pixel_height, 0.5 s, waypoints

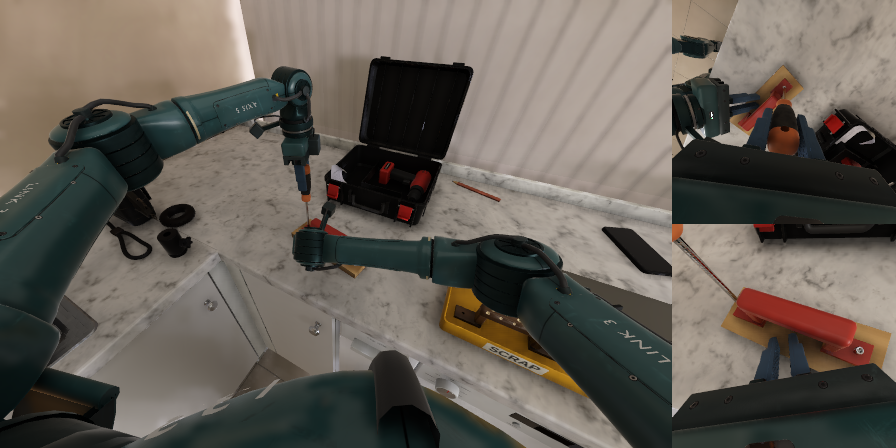R -35 484 436, 5 74 67, 100 1 -8, 14. L -79 330 511, 2 100 0, 10 0 99, 32. Base. Head 11 43. Camera 518, 0 68 73, 100 0 0

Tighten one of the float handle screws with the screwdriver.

R322247028498500501499 L303182183501626499468 B500500500
